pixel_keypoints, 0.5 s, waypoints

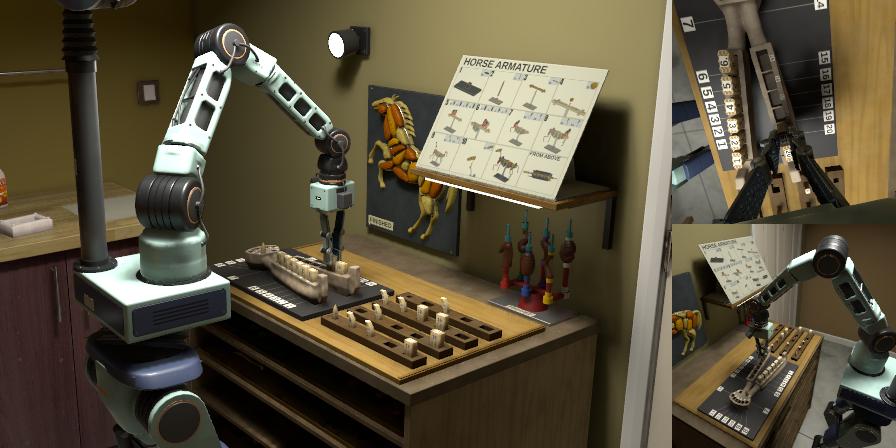R -9 77 2135, 0 96 27, 71 -19 68, 16. Base. Camera 767, 1 -96 -27

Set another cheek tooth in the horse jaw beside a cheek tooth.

R496481501492554504499551499 B500500500
